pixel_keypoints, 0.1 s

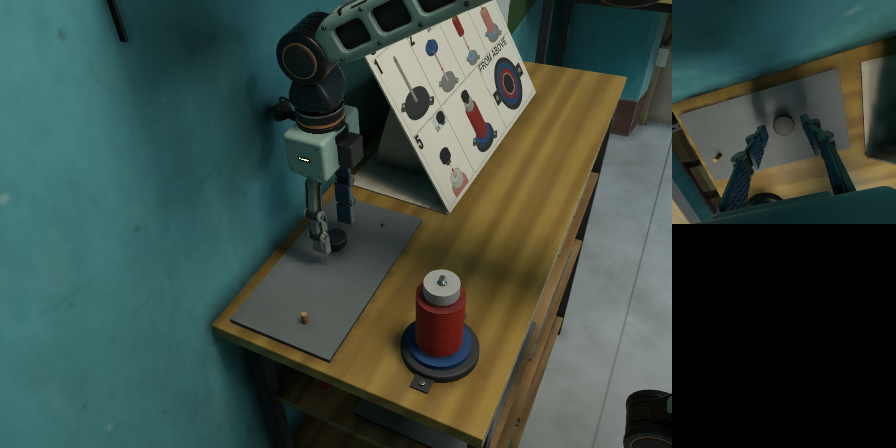R -4 2 896, 8 74 67, 49 -61 62, 59. Camera 643, -9 -75 -66

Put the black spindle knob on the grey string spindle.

R490415511484535510510487510
